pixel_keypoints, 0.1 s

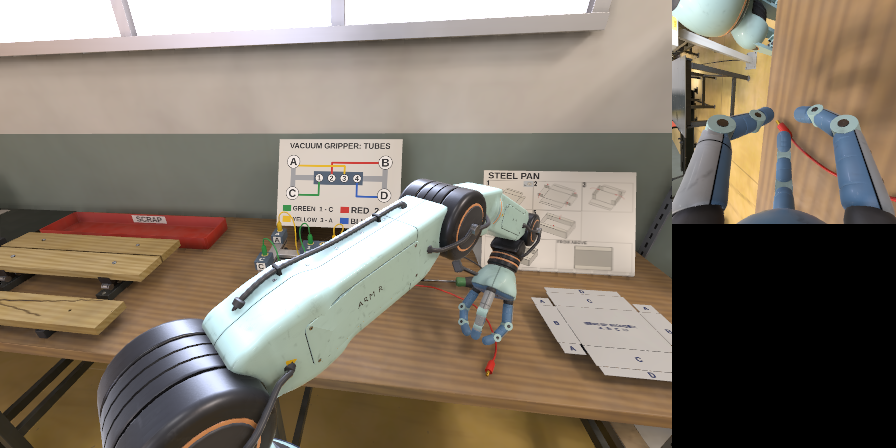R 299 231 646, -43 89 -16, 45 36 81, 28, tips 0 -22 147, 20 11 146, -19 11 147. Base. Camera 578, -3 -88 -47

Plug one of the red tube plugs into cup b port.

R666586504649665495650666505t500500500i500500500m500501500
